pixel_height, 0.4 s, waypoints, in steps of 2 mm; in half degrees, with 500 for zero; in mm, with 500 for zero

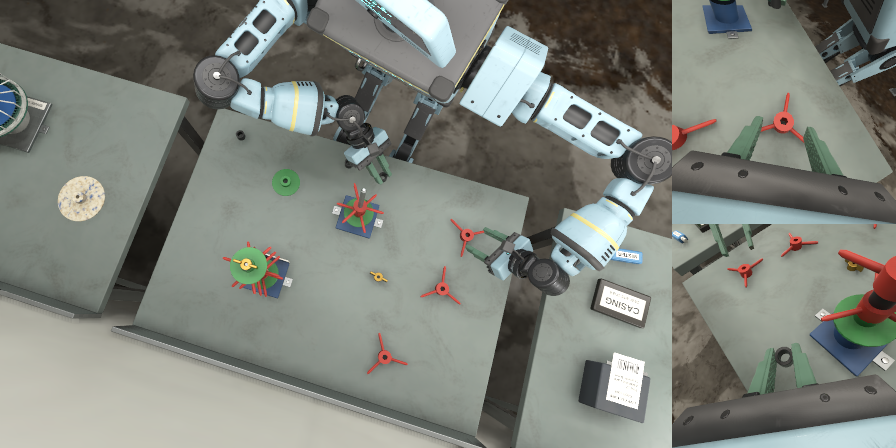R 129 1095 362, 47 71 -53, -75 0 -66, 22. L 382 1105 187, -48 71 52, 74 0 68, 58. Camera 1960, 0 98 20, 100 0 0

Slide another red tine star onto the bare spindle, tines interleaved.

R396167510500523500478 L478240427
